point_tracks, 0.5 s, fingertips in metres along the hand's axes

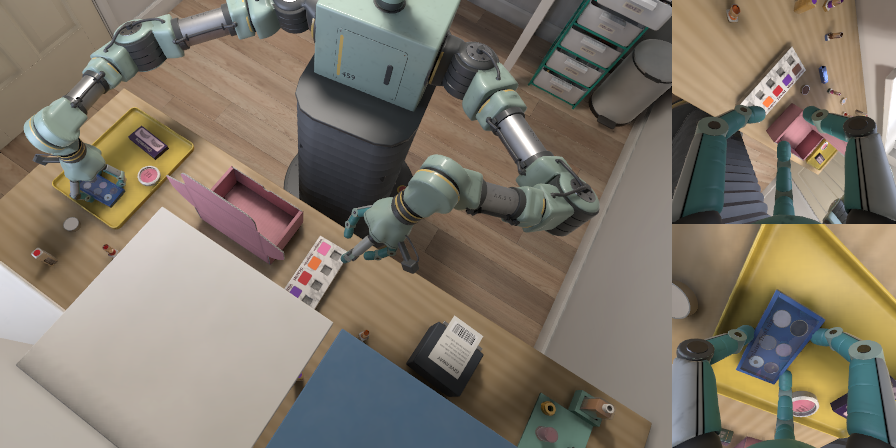R -595 -102 1098, -7 38 92, 48 -80 37, 68, tips 0 -45 147, 34 22 146, -34 22 146. L 39 48 853, -53 47 71, -52 48 -71, 50, tips 0 33 147, 28 -17 147, -28 -16 147. Base. Camera 1035, 7 -38 -92
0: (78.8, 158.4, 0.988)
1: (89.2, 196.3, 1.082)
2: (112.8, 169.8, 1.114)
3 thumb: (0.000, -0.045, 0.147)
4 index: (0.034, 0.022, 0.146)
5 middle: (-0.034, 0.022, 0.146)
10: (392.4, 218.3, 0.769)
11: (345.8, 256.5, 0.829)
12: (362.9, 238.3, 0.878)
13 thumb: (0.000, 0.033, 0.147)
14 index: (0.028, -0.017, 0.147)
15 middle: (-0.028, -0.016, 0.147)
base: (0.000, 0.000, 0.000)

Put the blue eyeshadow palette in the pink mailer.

0: (70.3, 150.0, 0.952)
1: (84.5, 186.9, 1.050)
2: (103.9, 165.5, 1.076)
3 thumb: (0.000, -0.031, 0.144)
4 index: (0.023, 0.013, 0.144)
5 middle: (-0.023, 0.013, 0.144)
10: (392.2, 218.3, 0.768)
11: (345.6, 256.5, 0.829)
12: (362.8, 238.3, 0.878)
